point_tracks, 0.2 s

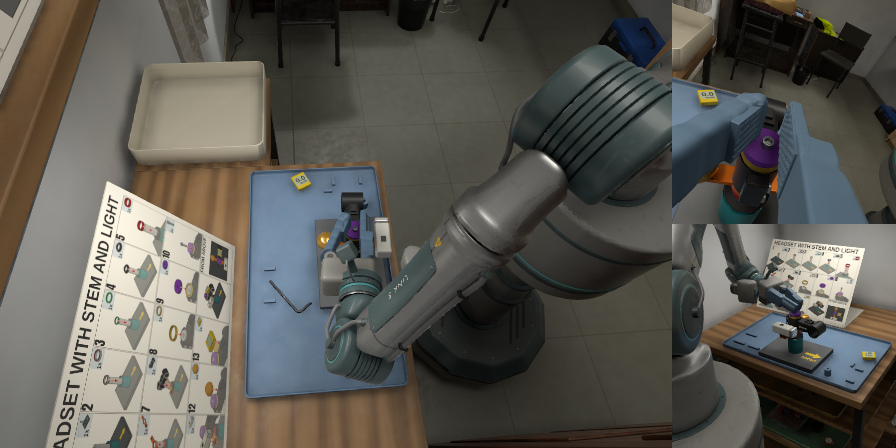R 43 -6 719, 4 -72 69, 100 2 -4, 15. Camera 801, 3 -48 -88
0: (358.7, 274.1, 0.635)
1: (349.0, 219.6, 0.719)
2: (368.8, 220.0, 0.718)

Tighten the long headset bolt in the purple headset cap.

0: (374.4, 272.8, 0.636)
1: (348.6, 221.0, 0.717)
2: (367.9, 217.5, 0.719)
